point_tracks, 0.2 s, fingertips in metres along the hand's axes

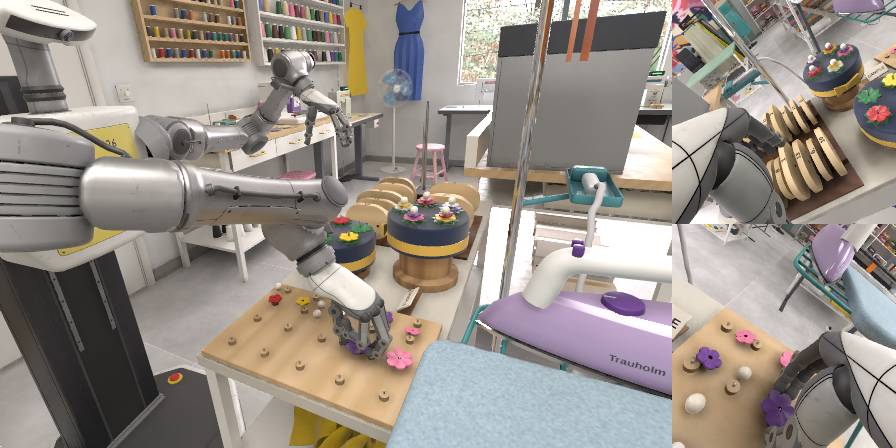R 39 199 614, 4 92 39, 85 17 -50, 37, tips 14 23 134, 26 76 135, 7 77 136, -11 43 71. L -31 -237 1049, 5 92 38, -93 -10 36, 104, tips 9 10 133, 25 -112 135, 6 -113 135, -11 -113 131. Base. Camera 452, -5 -92 -38
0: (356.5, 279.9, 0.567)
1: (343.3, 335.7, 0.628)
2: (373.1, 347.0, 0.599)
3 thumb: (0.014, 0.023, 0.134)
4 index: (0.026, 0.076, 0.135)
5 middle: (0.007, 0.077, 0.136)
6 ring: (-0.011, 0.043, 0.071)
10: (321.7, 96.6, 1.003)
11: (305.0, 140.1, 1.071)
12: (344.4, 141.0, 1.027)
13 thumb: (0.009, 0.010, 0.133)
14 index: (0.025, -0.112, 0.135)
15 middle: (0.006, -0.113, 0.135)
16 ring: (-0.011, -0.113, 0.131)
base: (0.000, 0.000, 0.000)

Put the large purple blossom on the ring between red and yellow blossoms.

0: (356.4, 279.9, 0.568)
1: (347.4, 337.3, 0.624)
2: (368.4, 345.2, 0.604)
3 thumb: (0.015, 0.037, 0.132)
4 index: (0.025, 0.071, 0.134)
5 middle: (0.007, 0.072, 0.134)
6 ring: (-0.011, 0.043, 0.069)
10: (321.6, 96.5, 1.003)
11: (304.9, 140.1, 1.071)
12: (344.4, 140.9, 1.026)
